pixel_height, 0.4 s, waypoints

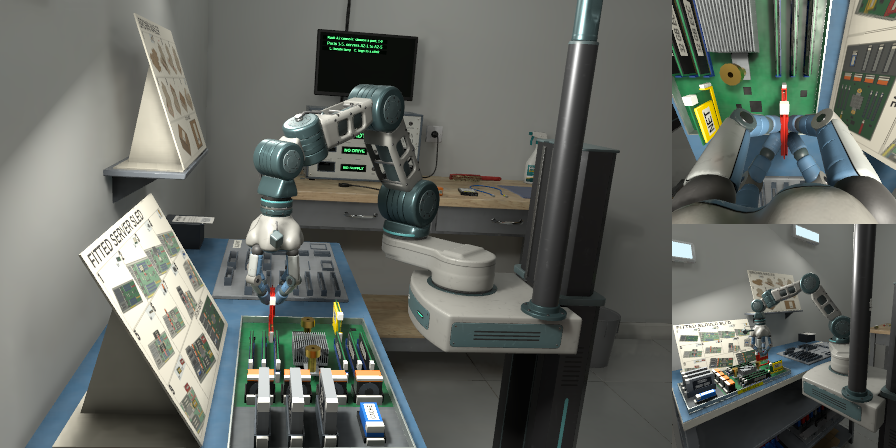R -96 400 1114, 0 100 0, -78 0 62, 12, tips 0 -15 156, 16 0 157, 0 16 156, -16 0 156. Base. Camera 486, 1 22 97, 100 -7 0

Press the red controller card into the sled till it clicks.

R271294083499499501488t500522486i465499475m501467476r531499478 B500500500
